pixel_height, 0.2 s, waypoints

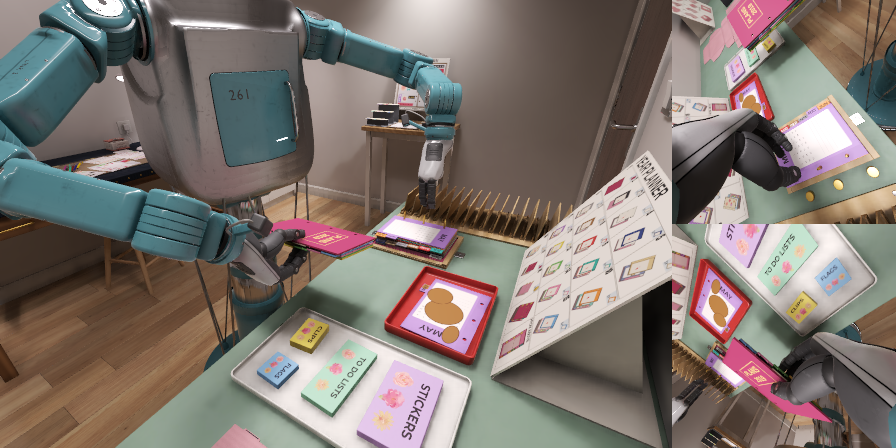R -67 266 489, 54 0 84, -1 100 0, 12, tips 15 39 124, 21 66 125, 5 67 125. L 218 301 762, 17 93 34, 31 -38 87, 25, tips 15 -27 124, 21 -67 125, 4 -67 125. Base. Camera 427, -1 44 90, 100 2 0

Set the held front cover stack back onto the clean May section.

R323232156499500500488t501517493i500488497m499494498 L435191127484491506503t500502500i500498500m500500500 B500500500
